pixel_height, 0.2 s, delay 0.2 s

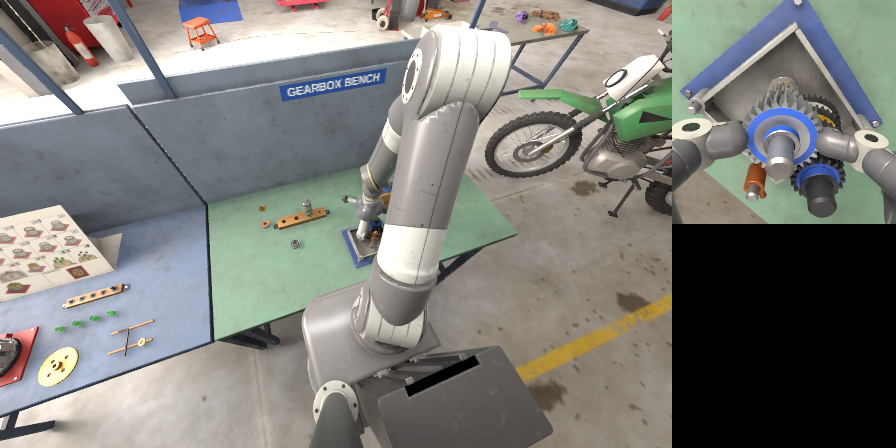R 119 772 480, 0 100 -2, 36 2 93, 46, tips 0 -37 159, 30 95 176, 0 32 160, -30 94 176. Base. Head -19 58. Camera 893, 0 84 54, 100 0 0

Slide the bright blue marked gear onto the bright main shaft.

R364225122500500500503t500498504i500501500m500502500r500501500 B500500500 E500500
